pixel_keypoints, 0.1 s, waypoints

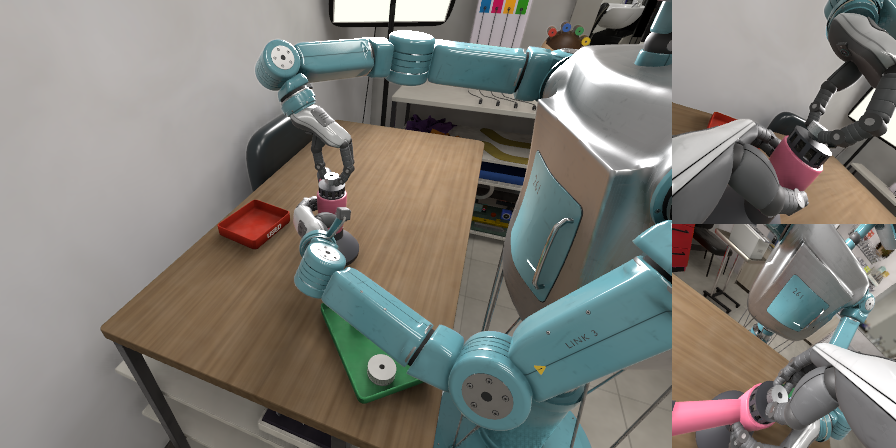R -9 -97 720, -1 81 58, 85 31 -43, 20, tips 16 29 124, 24 64 125, 7 64 125. L -8 -34 767, 53 -31 79, 84 33 -44, 52, tips 15 -14 124, 21 -81 125, 4 -81 125. Base. Camera 541, 0 -81 -59

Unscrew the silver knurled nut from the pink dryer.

R494338498489425495501428506t500514497i499494499m500494498 L461500499507481504485468496t505464490i499525495m500515496 B500500500
